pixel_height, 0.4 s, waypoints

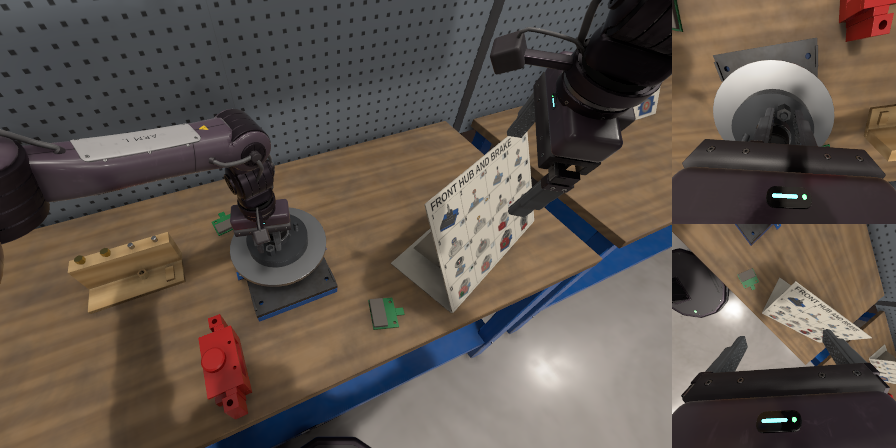R 234 263 311, 0 96 29, 19 -28 94, 110. L -149 573 408, 0 100 0, -99 0 -17, 27. Base. Head 0 50. Camera 716, 0 77 63, 100 0 0

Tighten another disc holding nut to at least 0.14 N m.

R519165454 L269245143500500500473 B500500500
